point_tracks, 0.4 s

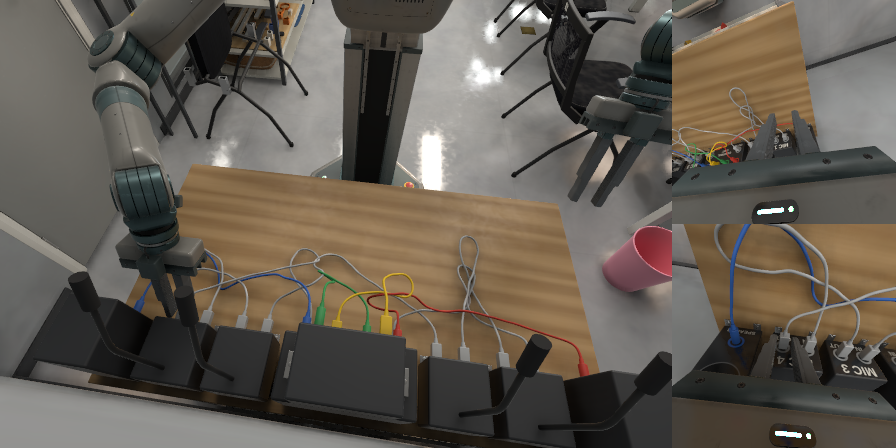R -299 166 645, -5 82 56, 99 11 -7, 27. L 466 -52 623, -14 84 53, 95 26 -17, 30. Base. Camera 693, 0 -52 -85
0: (164.7, 261.8, 0.578)
1: (167.9, 307.5, 0.647)
2: (191.1, 310.7, 0.644)
10: (623.9, 131.6, 0.560)
11: (600.4, 198.5, 0.618)
12: (571.6, 192.0, 0.627)
base: (0.000, 0.000, 0.000)

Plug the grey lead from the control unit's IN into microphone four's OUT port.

0: (163.8, 253.7, 0.573)
1: (166.0, 300.5, 0.643)
2: (191.6, 303.9, 0.639)
10: (624.0, 131.7, 0.560)
11: (600.3, 198.6, 0.619)
12: (571.6, 192.0, 0.627)
